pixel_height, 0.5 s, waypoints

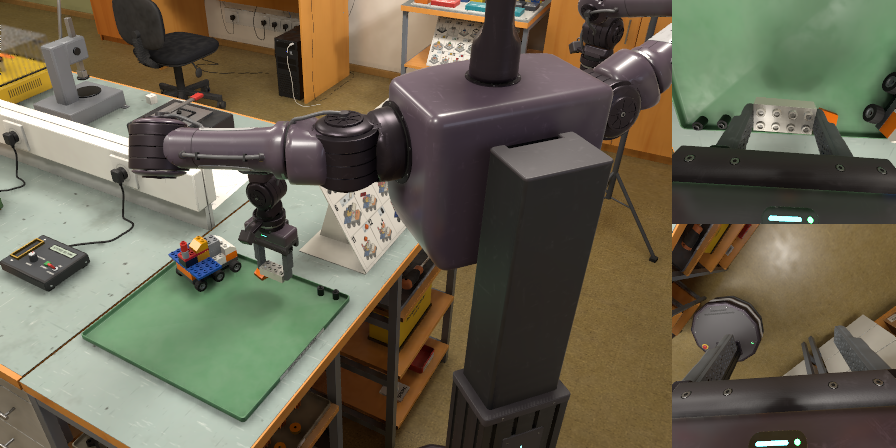R 561 669 1367, 0 100 0, 95 0 32, 110. L -161 895 1117, 0 100 0, -84 0 54, 62. Base. Camera 970, -2 57 82, 100 3 0

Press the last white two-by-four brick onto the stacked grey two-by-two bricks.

R583118302500500500500 L226230137500519500490 B500500500
